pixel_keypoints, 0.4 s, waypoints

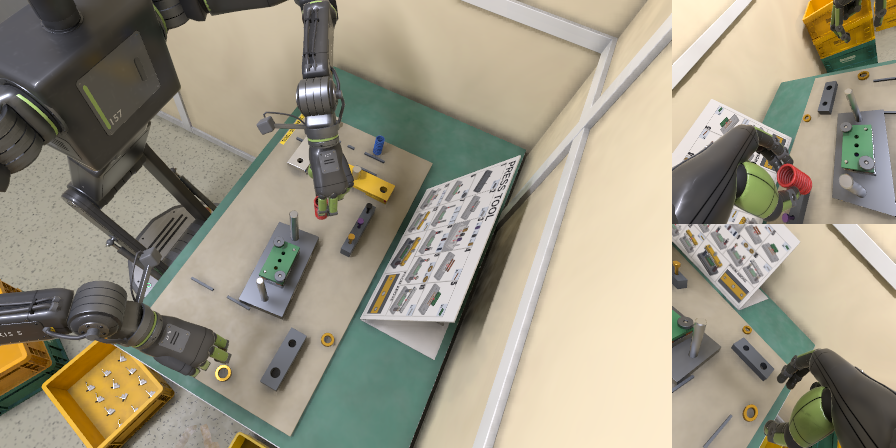R -243 225 758, -7 46 89, 96 27 -6, 48, tips 15 15 124, 24 79 126, 6 79 125, -10 40 66, -21 39 59. L -29 -47 876, -7 46 88, -30 -85 42, 23, tips 15 -27 124, 24 -66 125, 6 -64 125, -10 -43 56, -22 -41 51. Base. Camera 972, 7 -46 -88

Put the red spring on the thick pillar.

R351660500350675500383689500t500500500i500500500m500500500r500500500l500501499 L455412496455454493458471500t500492498i499504499m500504498r500500500l501500501
